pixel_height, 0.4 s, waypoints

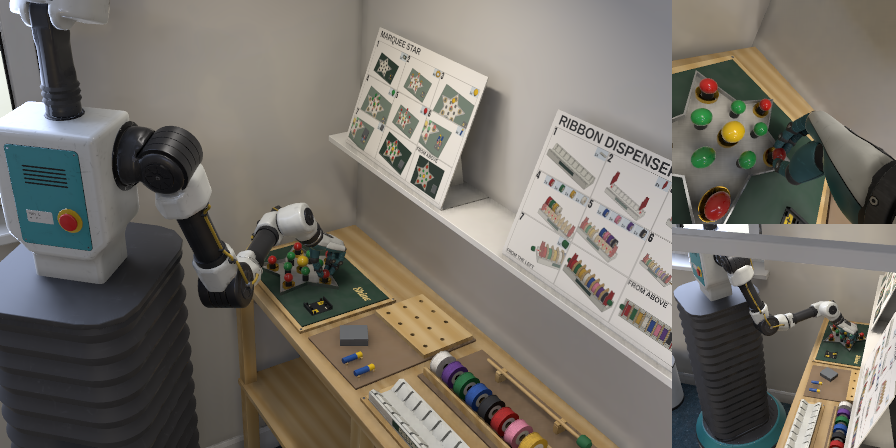R -12 1111 1722, 1 100 0, 75 0 67, 13, tips 15 32 124, 24 59 125, 7 60 126, -10 43 56, -22 41 51. Base. Camera 1160, 1 49 87, 100 -1 0

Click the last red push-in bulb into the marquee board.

R324268053500499500505t500497500i500503500m500503500r500500500l501500501 B500500500
